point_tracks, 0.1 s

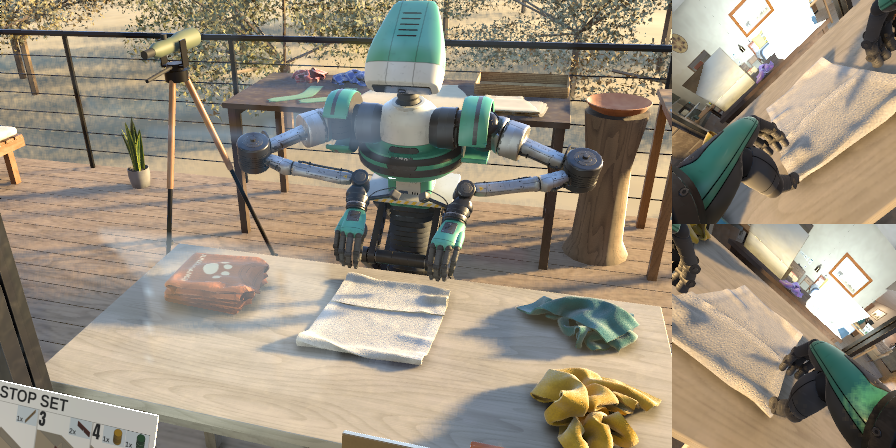R 54 98 1728, -2 97 25, -25 24 -94, 42, tips 15 18 124, 21 75 126, 4 75 125, -12 76 122, -27 78 109. L 264 124 1660, -6 96 29, 46 -23 86, 42, tips 15 -18 125, 21 -75 125, 4 -76 125, -13 -76 122, -27 -78 109. Base. Camera 1733, -4 -89 -45
0: (356.3, 216.1, 1.698)
1: (357.6, 255.8, 1.758)
2: (352.6, 262.6, 1.699)
3: (0.015, 0.018, 0.124)
4: (0.021, 0.075, 0.126)
5: (0.004, 0.075, 0.125)
6: (-0.012, 0.076, 0.122)
7: (-0.027, 0.078, 0.109)
10: (441.7, 226.8, 1.625)
11: (440.5, 267.5, 1.686)
12: (432.7, 274.5, 1.633)
13: (0.015, -0.018, 0.125)
14: (0.021, -0.075, 0.125)
15: (0.004, -0.076, 0.125)
16: (-0.013, -0.076, 0.122)
17: (-0.027, -0.078, 0.109)
base: (0.000, 0.000, 0.000)

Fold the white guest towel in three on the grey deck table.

0: (353.5, 217.0, 1.679)
1: (355.3, 256.6, 1.741)
2: (350.1, 264.0, 1.683)
4: (0.021, 0.076, 0.125)
5: (0.004, 0.076, 0.125)
10: (440.4, 228.1, 1.607)
11: (439.4, 268.5, 1.671)
12: (431.6, 276.2, 1.618)
13: (0.015, -0.018, 0.124)
14: (0.021, -0.076, 0.125)
